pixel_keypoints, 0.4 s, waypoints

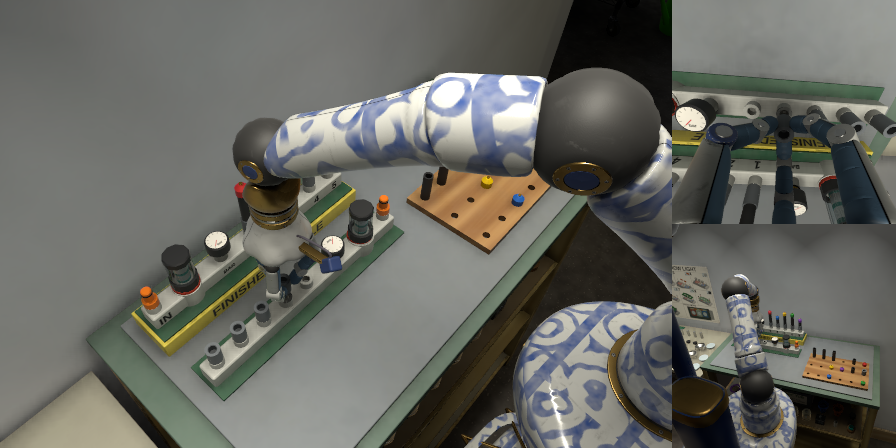R -76 81 802, 0 64 77, -93 29 -24, 16, tips 0 -16 146, 14 8 146, -14 8 146. Base. Camera 770, -1 -64 -77

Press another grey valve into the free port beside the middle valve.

R441511510453585507441591512t500513493i482490489m518491490
